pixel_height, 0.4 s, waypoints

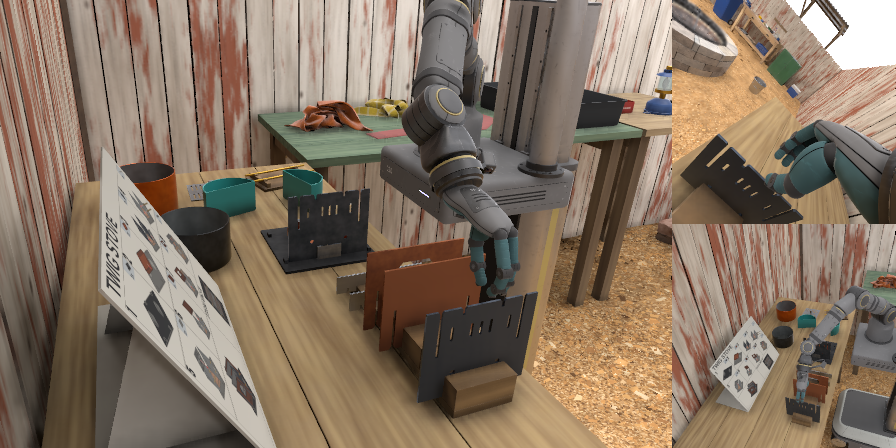R 191 324 568, 7 98 -16, 36 -18 -91, 20, tips 12 23 104, 18 56 106, 3 56 106. Base. Camera 497, 1 41 91, 100 -3 0

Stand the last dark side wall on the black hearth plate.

R482310132500501501499t500500500i500500500m500500500 B500500500
